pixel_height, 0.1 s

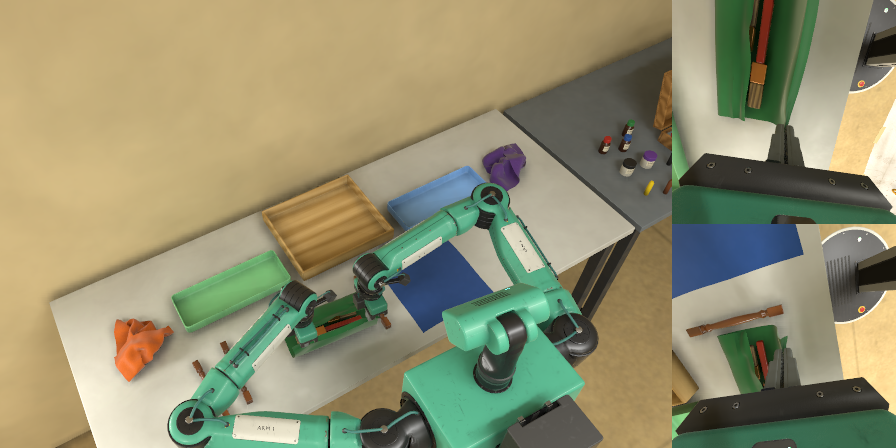R 61 1466 897, 1 100 1, 39 0 -92, 2. L -120 1465 818, 0 100 0, 40 0 -92, 2. Base. Camera 1566, -2 77 64, 100 2 0

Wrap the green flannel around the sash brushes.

R367308107500500500498 L299333107500500500503 B500500500
